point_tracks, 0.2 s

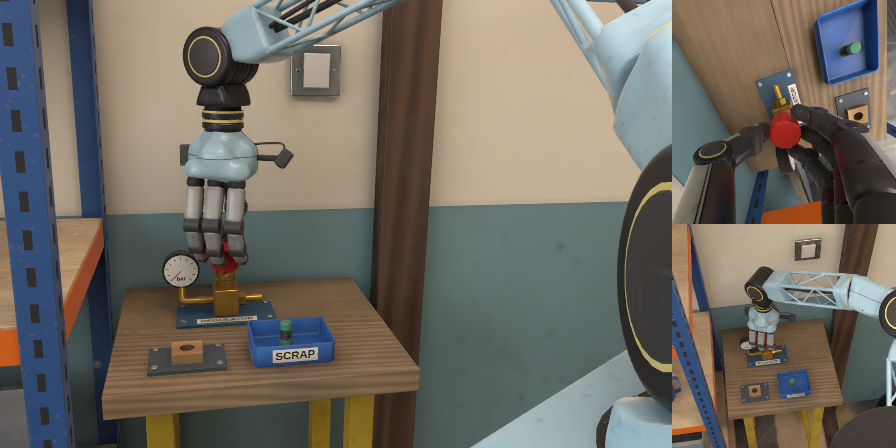R -168 33 975, -3 97 25, -14 24 -96, 36, tips 0 -29 177, 30 17 178, 0 30 179, -30 17 178. Camera 398, 3 -97 -25
0: (222.9, 166.4, 0.945)
1: (229.6, 239.6, 1.002)
2: (218.5, 249.7, 0.948)
3: (0.000, -0.029, 0.177)
4: (0.030, 0.017, 0.178)
5: (0.000, 0.030, 0.179)
6: (-0.030, 0.017, 0.178)

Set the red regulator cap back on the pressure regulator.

0: (222.3, 167.5, 0.946)
1: (232.3, 242.5, 0.993)
2: (214.6, 248.7, 0.958)
3: (0.000, -0.020, 0.174)
5: (0.000, 0.020, 0.177)
6: (-0.030, 0.016, 0.178)
